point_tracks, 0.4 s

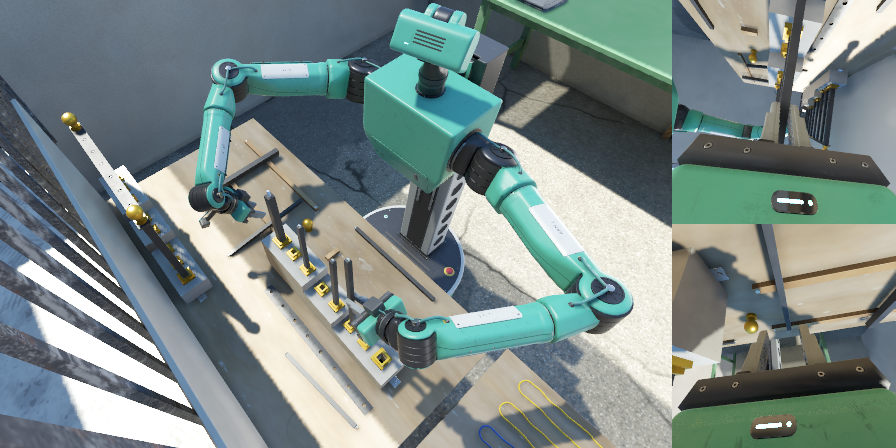R -247 -43 1220, 46 13 88, -66 -62 43, 40. L 42 179 910, -53 -22 82, -76 56 -34, 12. Base. Camera 1121, -3 -55 -84
0: (228.9, 202.4, 1.114)
1: (261.2, 214.9, 1.207)
2: (250.3, 203.3, 1.233)
10: (385.9, 322.1, 0.812)
11: (347.9, 304.2, 0.905)
12: (358.1, 295.7, 0.916)
base: (0.000, 0.000, 0.000)

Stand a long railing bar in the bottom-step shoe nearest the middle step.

0: (228.9, 202.3, 1.114)
1: (261.2, 214.9, 1.207)
2: (250.3, 203.2, 1.233)
10: (386.8, 325.3, 0.821)
11: (350.0, 303.5, 0.913)
12: (356.4, 298.2, 0.919)
